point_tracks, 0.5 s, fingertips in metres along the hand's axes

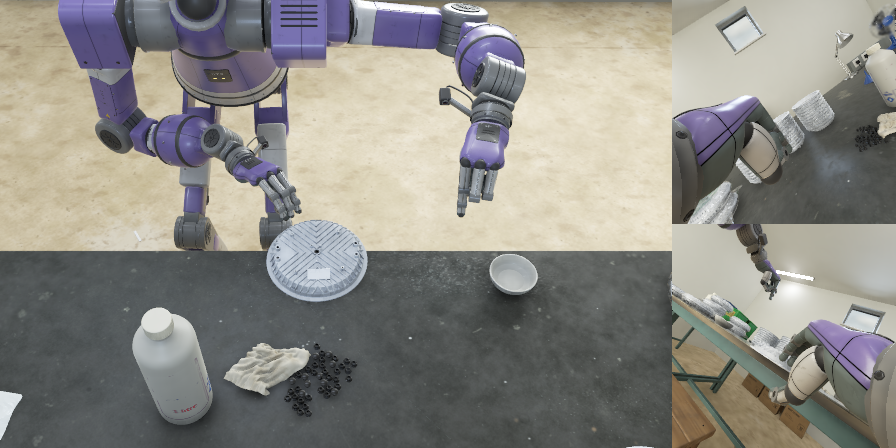R -93 -25 1341, 50 87 4, 36 -17 -92, 44, tips 15 17 124, 21 76 126, 4 76 125, -12 77 122. L 199 -23 1052, -15 95 27, 20 -23 95, 0, tips 21 -44 80, 18 -48 125, 6 -44 74, -10 -40 67. Camera 1003, 1 -65 -76
0: (257.9, 157.6, 1.336)
1: (283.3, 213.2, 1.370)
2: (293.0, 207.2, 1.312)
3 thumb: (0.015, 0.017, 0.124)
4 index: (0.021, 0.076, 0.126)
5 middle: (0.004, 0.076, 0.125)
6 ring: (-0.012, 0.077, 0.122)
10: (478.5, 131.8, 1.020)
11: (462.7, 206.6, 1.061)
12: (462.4, 209.3, 1.042)
13 thumb: (0.021, -0.044, 0.080)
14 index: (0.018, -0.048, 0.125)
15 middle: (0.006, -0.044, 0.074)
16 ring: (-0.010, -0.040, 0.067)

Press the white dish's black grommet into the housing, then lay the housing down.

0: (258.7, 158.8, 1.331)
1: (283.6, 214.3, 1.369)
2: (294.0, 209.3, 1.311)
4 index: (0.021, 0.077, 0.126)
10: (478.6, 131.6, 1.020)
11: (462.7, 206.4, 1.061)
12: (462.5, 209.1, 1.042)
13 thumb: (0.022, -0.045, 0.080)
14 index: (0.018, -0.047, 0.124)
15 middle: (0.006, -0.043, 0.074)
